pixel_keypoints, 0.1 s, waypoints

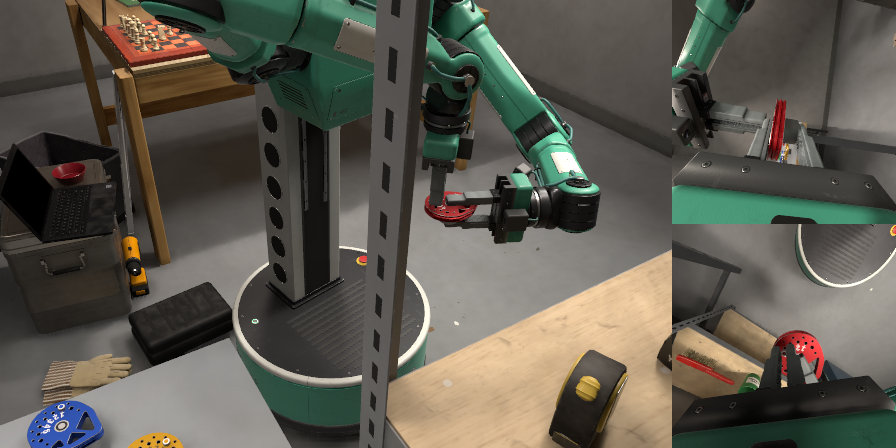R 162 -46 952, 0 82 57, 26 -55 79, 8. L 193 -21 984, -100 4 -4, 1 82 58, 32. Camera 666, 0 -82 -58

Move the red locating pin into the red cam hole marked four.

R606365508598469511599460505 L685474499614485490615471508
